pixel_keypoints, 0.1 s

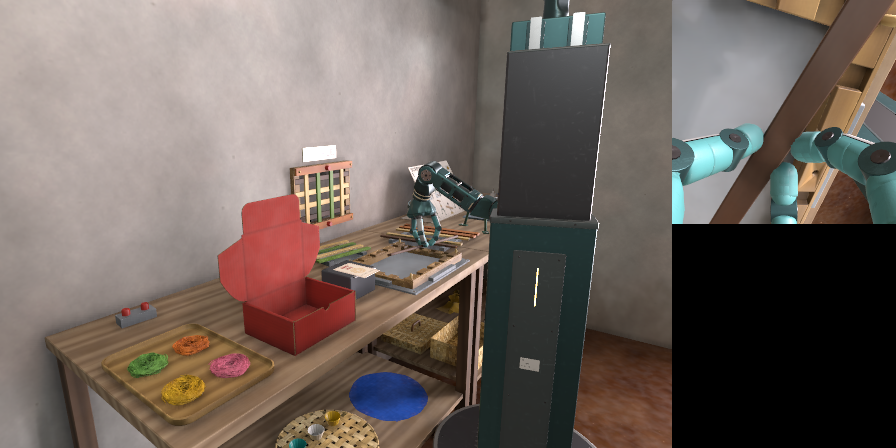R 310 65 1465, 17 98 4, 55 -7 -83, 19, tips 0 -25 153, 12 7 150, -12 7 150. Base. Camera 492, -3 -97 -23

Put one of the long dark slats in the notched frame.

R580481468586535462592533472t500511496i494497497m506497497 B500500500
